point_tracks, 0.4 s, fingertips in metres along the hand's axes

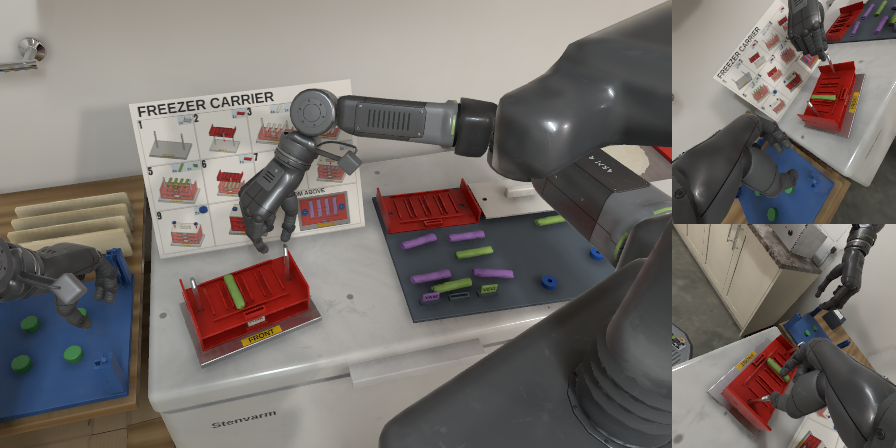R -101 27 869, 0 72 69, -77 44 -46, 14, tips 15 26 125, 15 67 125, 6 43 74, -10 40 66, -22 39 59. L -333 115 732, 0 72 70, -24 68 -70, 31, tips 15 -24 124, 23 -70 125, 6 -70 125, -10 -40 66, -21 -39 60. Base. Camera 782, 0 -72 -69
0: (267.1, 183.1, 0.786)
1: (281.9, 235.1, 0.877)
2: (264.7, 244.5, 0.861)
3 thumb: (0.015, 0.026, 0.125)
4 index: (0.015, 0.067, 0.125)
5 middle: (0.006, 0.043, 0.074)
6 ring: (-0.010, 0.040, 0.066)
7 little: (-0.022, 0.039, 0.059)
10: (61.9, 246.5, 0.648)
11: (82.7, 321.3, 0.714)
12: (103.4, 292.1, 0.750)
13 thumb: (0.015, -0.024, 0.124)
14 index: (0.023, -0.070, 0.125)
15 middle: (0.006, -0.070, 0.125)
16 ring: (-0.010, -0.040, 0.066)
17 little: (-0.021, -0.039, 0.060)
base: (0.000, 0.000, 0.000)

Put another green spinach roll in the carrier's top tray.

0: (332.7, 181.2, 0.820)
1: (338.5, 230.2, 0.913)
2: (327.6, 241.9, 0.893)
5 middle: (0.006, 0.044, 0.075)
6 ring: (-0.010, 0.041, 0.066)
7 little: (-0.021, 0.039, 0.059)
10: (61.6, 246.8, 0.648)
11: (82.2, 321.6, 0.714)
12: (103.1, 292.3, 0.749)
